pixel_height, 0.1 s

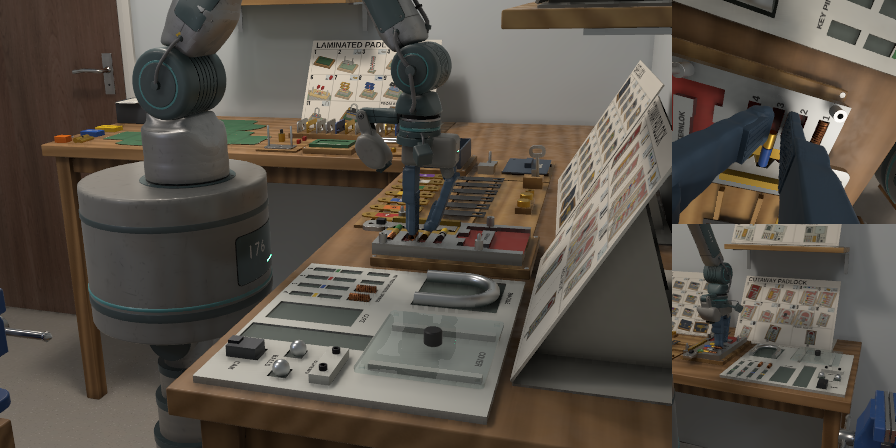R 120 365 1199, -2 100 1, -95 -2 32, 12. Base. Camera 423, -1 29 96, 100 3 0

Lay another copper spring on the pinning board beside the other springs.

R416226056500500500500 B500500500
